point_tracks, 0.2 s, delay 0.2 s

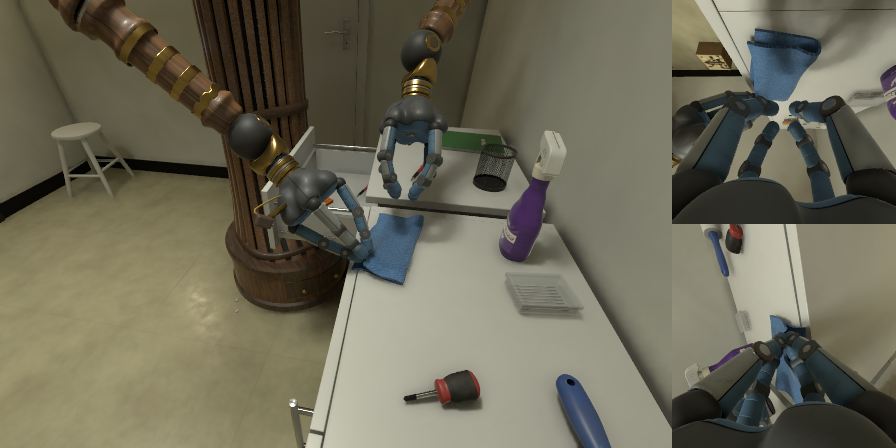R 41 45 589, 69 72 0, 2 -2 100, 0, tips 0 -5 181, 9 3 183, 1 14 181, -12 1 182. L 135 -68 629, -13 99 -10, 80 16 57, 28, tips 0 24 179, 24 0 179, 0 -23 179, -24 0 179. Camera 1223, -1 -81 -59
0: (311.6, 200.3, 0.589)
1: (357.7, 248.3, 0.579)
2: (357.1, 247.3, 0.599)
3: (0.000, -0.005, 0.181)
4: (0.009, 0.003, 0.183)
5: (0.001, 0.014, 0.181)
6: (-0.012, 0.001, 0.182)
10: (411.1, 128.8, 0.641)
11: (412.4, 190.7, 0.643)
12: (395.8, 185.2, 0.616)
13: (0.000, 0.024, 0.179)
14: (0.024, 0.000, 0.179)
15: (0.000, -0.023, 0.179)
16: (-0.024, 0.000, 0.179)

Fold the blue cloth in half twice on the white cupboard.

3: (0.000, 0.032, 0.154)
4: (-0.043, 0.000, 0.139)
5: (0.000, -0.036, 0.140)
6: (0.038, 0.000, 0.138)
10: (412.5, 128.8, 0.635)
11: (413.2, 191.4, 0.638)
12: (395.8, 185.7, 0.611)
15: (0.000, -0.024, 0.179)
16: (-0.023, 0.000, 0.179)
